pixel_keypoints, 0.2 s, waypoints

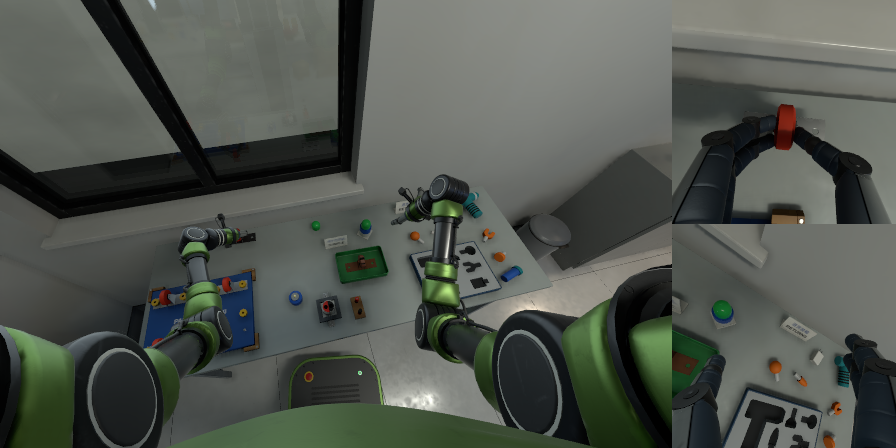R 257 -59 892, 3 -11 99, 66 -74 -10, 126, tips 0 -75 146, 12 74 147, -12 74 147. L -410 46 1022, -12 1 99, 98 -18 12, 14, tips 0 16 144, 12 -15 146, -12 -15 146. Base. Camera 988, 0 -54 -84

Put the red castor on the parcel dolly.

R581476500 L381515437394510444388511445t500481492i500515494m500515494 B500500500
